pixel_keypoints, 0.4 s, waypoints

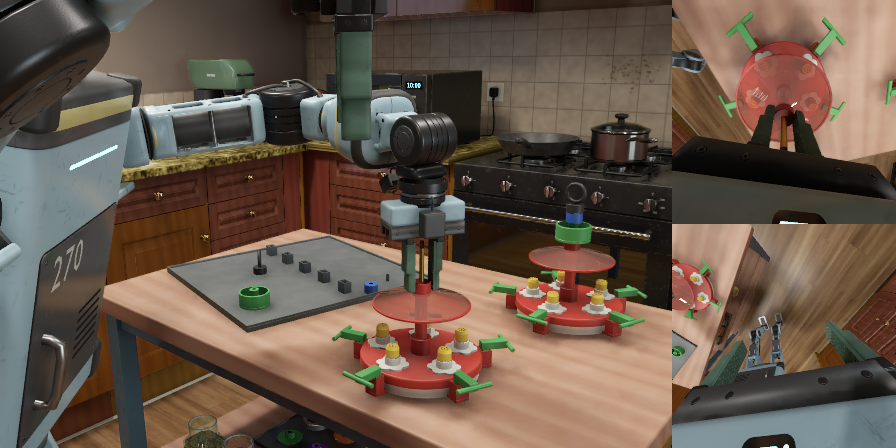R 13 -86 525, 2 97 25, 2 25 -97, 110. L 125 84 970, 2 97 25, 96 -9 25, 26. Base. Camera 473, -2 -97 -25

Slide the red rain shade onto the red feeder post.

R513116500512326501519351501 L585465500602582502566588499 B500500500
